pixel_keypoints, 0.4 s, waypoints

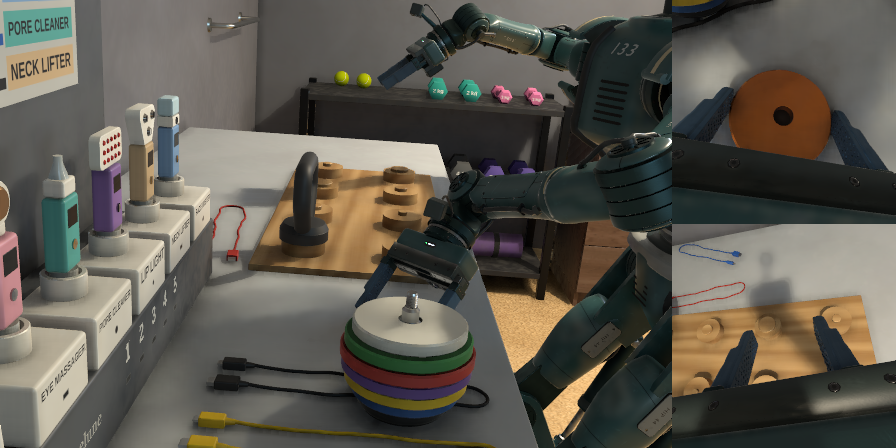R 105 -299 1584, -83 55 12, -7 -31 95, 60. L 78 124 1007, -56 78 -28, -69 -26 67, 101. Base. Camera 434, 6 -95 -30

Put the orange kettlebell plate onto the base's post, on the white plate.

R597236500 L605510492529596488590637495 B500500500
